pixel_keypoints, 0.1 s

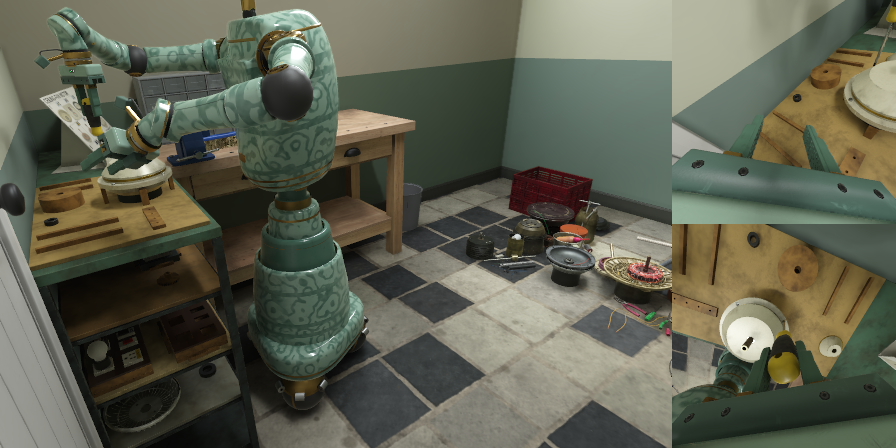R -672 -309 1132, 3 91 41, -91 -14 39, 32. L -523 -126 914, -85 41 32, 36 1 93, 56. Base. Camera 1237, -5 -91 -42

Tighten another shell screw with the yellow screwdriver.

R243262500260332509252332491 L303376500280417500250410500 B500500500
